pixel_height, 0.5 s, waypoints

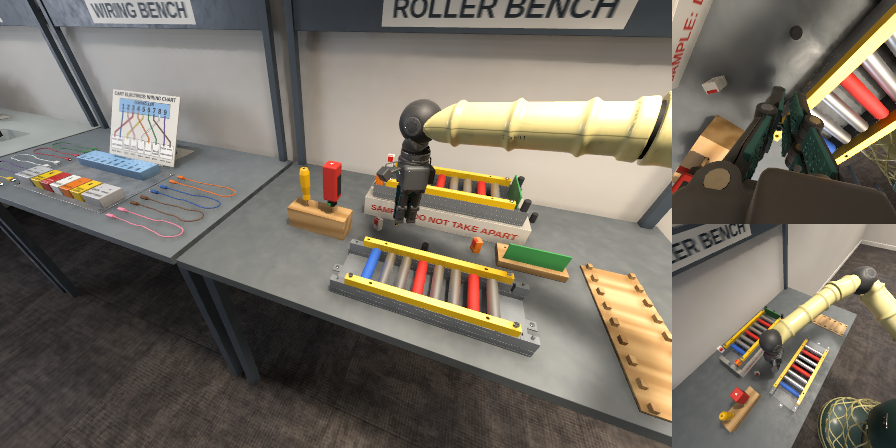R 175 404 570, 0 100 -2, 1 -2 -100, 10. Base. Camera 541, 0 61 80, 100 0 0

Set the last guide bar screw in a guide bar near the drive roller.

R380217129501441501498 B500500500
